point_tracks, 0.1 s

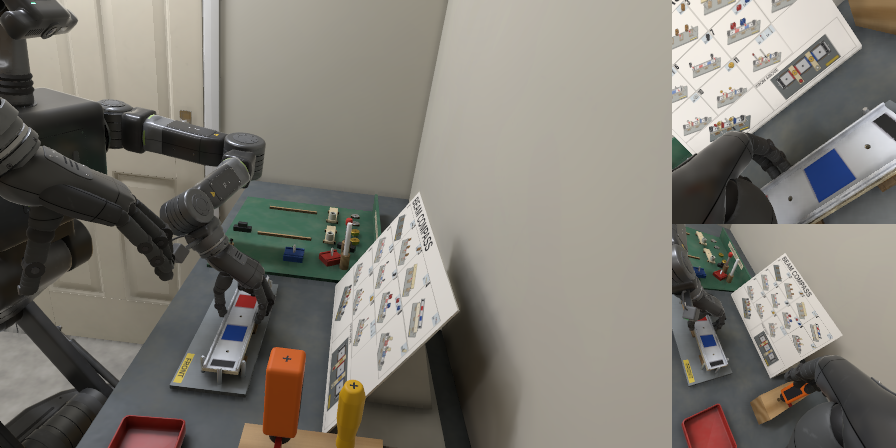R -242 48 459, -11 90 43, 84 -15 53, 96, tips 15 -12 123, 21 106 124, 4 106 125, -13 107 122, -28 104 102. L -182 173 872, -10 90 42, -99 -11 0, 54, tips 14 -11 124, 23 -80 125, 6 -80 125, -10 -43 56, -22 -42 51. Base. Camera 593, 11 -90 -43
0: (81.7, 156.9, 0.407)
1: (28.6, 282.3, 0.428)
2: (156.3, 259.0, 0.490)
3: (0.015, -0.012, 0.123)
4: (0.021, 0.106, 0.124)
5: (0.004, 0.106, 0.125)
6: (-0.013, 0.107, 0.122)
7: (-0.028, 0.104, 0.102)
10: (241.7, 258.5, 0.822)
11: (221.8, 310.1, 0.872)
12: (259.6, 314.4, 0.872)
13: (0.014, -0.011, 0.124)
14: (0.023, -0.080, 0.125)
15: (0.006, -0.080, 0.125)
16: (-0.010, -0.043, 0.056)
17: (-0.022, -0.042, 0.051)
base: (0.000, 0.000, 0.000)

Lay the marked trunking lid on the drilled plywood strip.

0: (81.5, 156.9, 0.407)
1: (28.5, 282.3, 0.428)
2: (156.2, 259.0, 0.489)
10: (241.9, 259.5, 0.823)
11: (225.8, 311.4, 0.873)
12: (256.0, 314.9, 0.874)
13: (0.014, -0.022, 0.123)
14: (0.023, -0.075, 0.124)
15: (0.006, -0.074, 0.124)
16: (-0.010, -0.044, 0.056)
17: (-0.021, -0.042, 0.051)
